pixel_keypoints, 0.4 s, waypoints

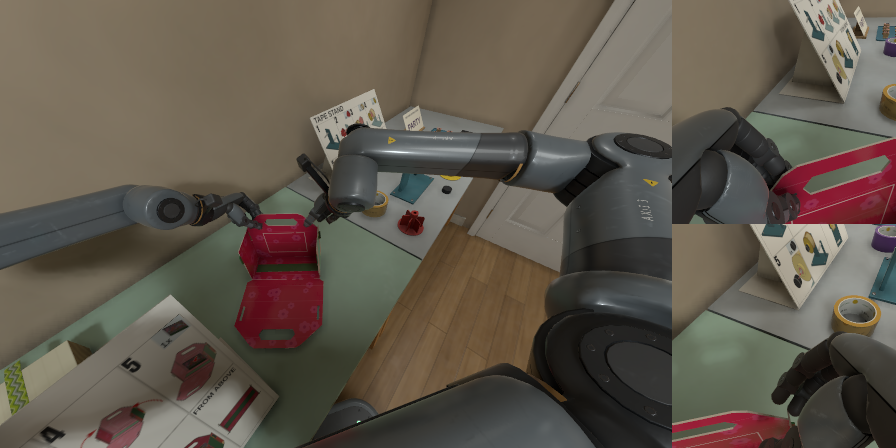R -55 -14 553, -60 52 60, 44 -42 80, 30, tips 17 24 124, 26 70 124, 6 71 125, -13 40 67. L -202 -1 584, 51 57 64, 4 73 -68, 0, tips 17 -41 121, 24 -55 124, 6 -55 124, -14 -42 56. Base. Head -16 46. Camera 564, 0 -69 -72

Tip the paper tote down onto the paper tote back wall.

R506441512474496511477479495t500504499i500498500m500498500r500500499 L383453500t502487495i499508497m500506498r500500500 B500500500
